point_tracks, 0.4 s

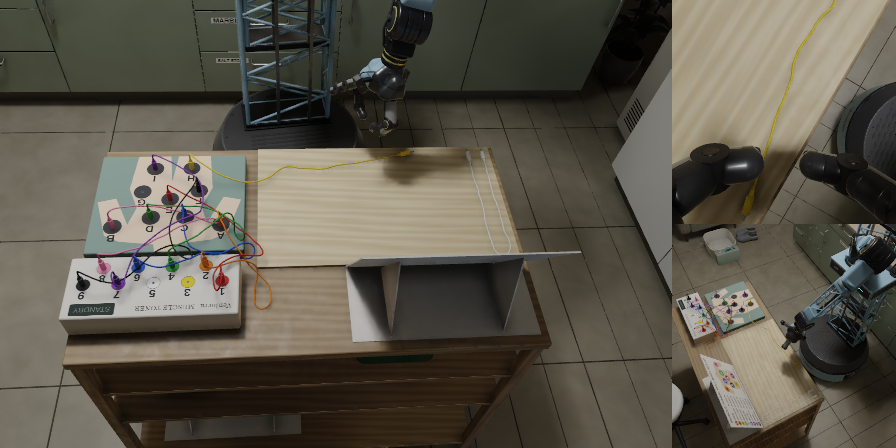R 79 -253 1507, -30 68 67, -52 -70 49, 26, tips 0 -28 158, 30 125 157, 0 22 160, -30 123 158. Base. Camera 1970, 6 -60 -80
0: (383.0, 82.1, 1.427)
1: (371.3, 127.9, 1.496)
2: (361.3, 116.5, 1.518)
3: (0.000, -0.028, 0.158)
4: (0.030, 0.125, 0.157)
5: (0.000, 0.022, 0.160)
6: (-0.030, 0.123, 0.158)
base: (0.000, 0.000, 0.000)

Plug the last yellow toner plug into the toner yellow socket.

0: (401.0, 90.9, 1.444)
1: (392.8, 133.6, 1.524)
2: (386.1, 123.4, 1.545)
3: (0.000, -0.023, 0.157)
4: (0.030, 0.122, 0.159)
5: (0.000, 0.017, 0.158)
6: (-0.030, 0.124, 0.158)
